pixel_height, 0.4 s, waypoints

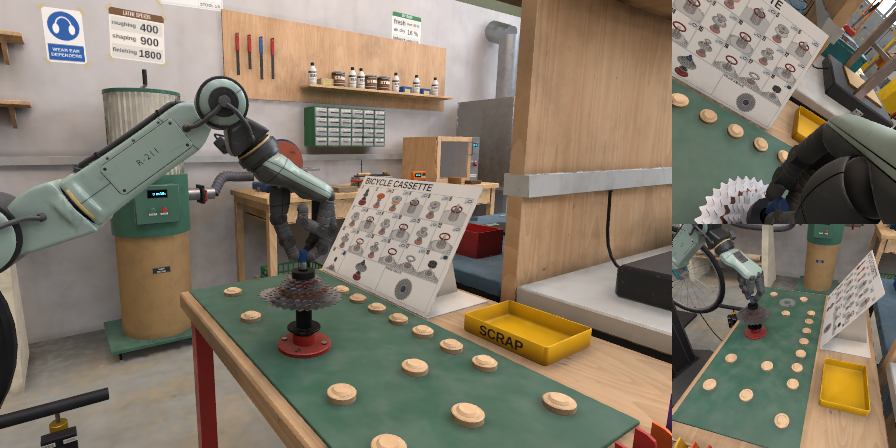R -57 169 697, 0 100 0, 93 0 37, 8, tips 20 43 149, 31 70 150, 8 69 150, -13 50 69. Base. Camera 340, 0 18 98, 100 0 0

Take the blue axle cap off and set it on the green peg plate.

R317237186500511499492t502517494i498492497m500492496r500501499
